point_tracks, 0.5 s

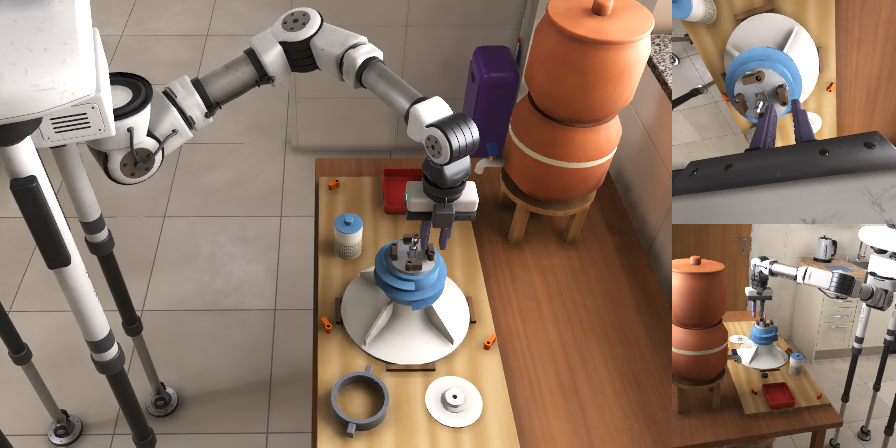R 169 30 1157, -1 70 71, 100 0 1, 21. Camera 1078, 1 -70 -72
0: (441.5, 189.1, 1.071)
1: (420.9, 240.2, 1.157)
2: (444.5, 240.3, 1.157)

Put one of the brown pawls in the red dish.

0: (439.5, 201.9, 1.090)
1: (422.9, 251.3, 1.176)
2: (439.3, 251.4, 1.176)
